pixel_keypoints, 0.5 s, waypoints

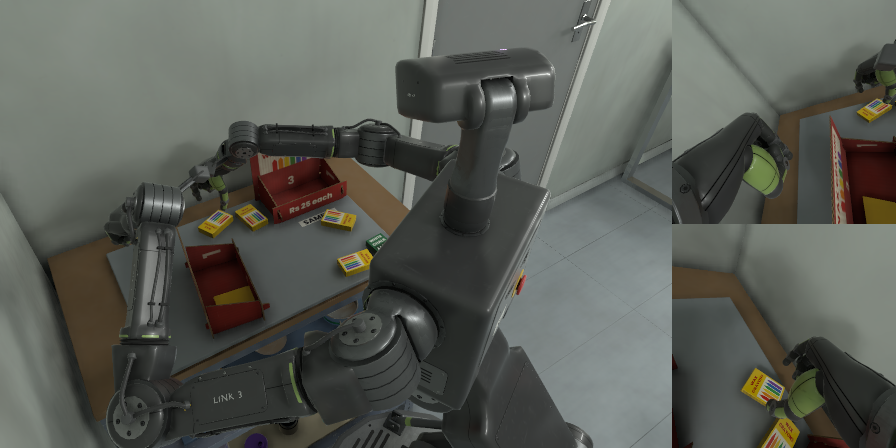R -306 -57 1260, -4 77 64, -89 -32 33, 39, tips 15 10 124, 15 84 125, 6 44 74, -10 41 66, -22 39 59. L -352 32 968, -4 61 79, 81 48 -33, 0, tips 21 -44 80, 17 -47 124, 6 -44 74, -10 -40 66, -22 -38 60. Base. Camera 902, 0 -74 -67

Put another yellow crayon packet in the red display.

R373429534387492532371483531i500500500m500500499r500500499l500500499 L296463500t500500500i500499501m500500500r500501501l500500500 B500500500
